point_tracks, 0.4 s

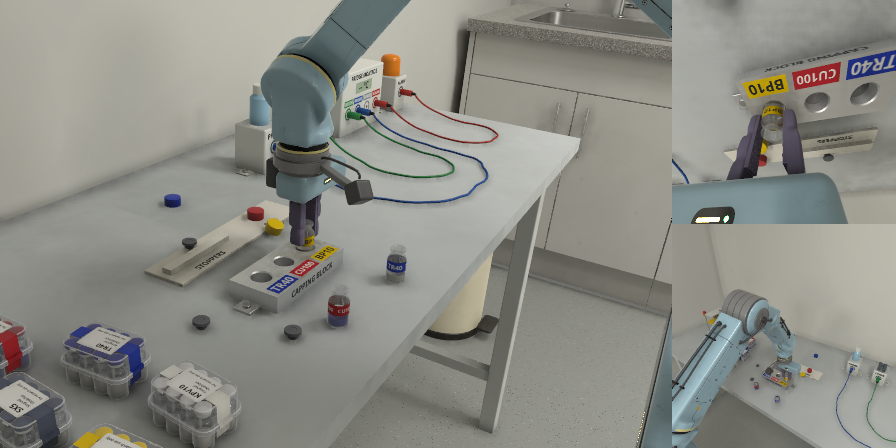R -45 12 866, -5 91 42, -49 34 -80, 22. Camera 424, 6 -90 -42
0: (301.9, 141.8, 0.816)
1: (307.8, 226.9, 0.883)
2: (289.9, 238.6, 0.849)

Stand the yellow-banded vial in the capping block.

0: (301.6, 146.3, 0.817)
1: (309.4, 229.6, 0.888)
2: (287.3, 244.3, 0.846)
